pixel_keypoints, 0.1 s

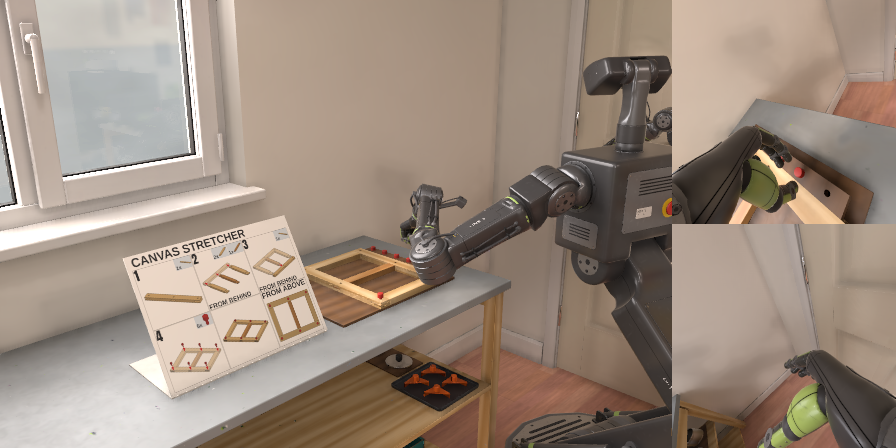R 850 -218 2051, -78 60 20, 17 -9 98, 96, tips 15 -12 123, 21 106 124, 4 106 125, -13 107 122, -28 104 102. L 247 84 1867, 3 96 29, 21 28 -94, 26, tips 15 -27 124, 24 -67 125, 6 -67 125, -10 -40 66, -21 -39 59. Base. Camera 712, -2 -95 -30

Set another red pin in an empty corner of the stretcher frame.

R793363500 L584483503587546501581537505t500500500m500500500r500500499l500500500 B500500500
